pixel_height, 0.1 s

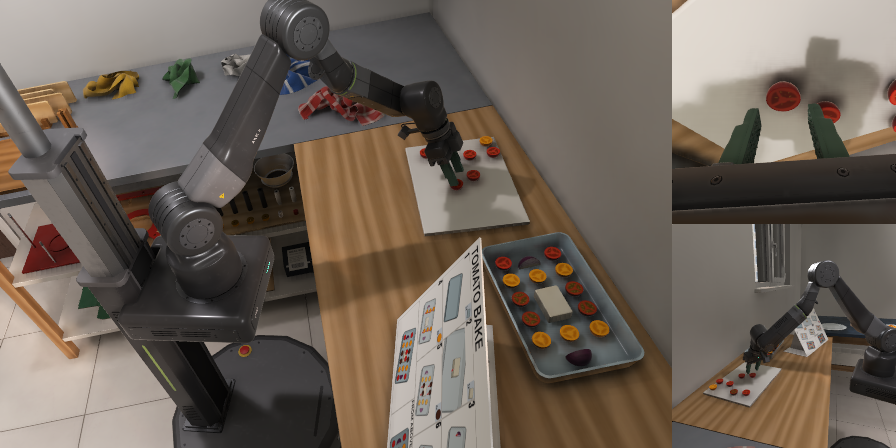R 192 879 1009, 35 93 -15, 39 0 92, 44. Base. Camera 938, -9 71 70, 99 13 0

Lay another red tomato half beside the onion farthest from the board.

R455173058500499500500 B500500500
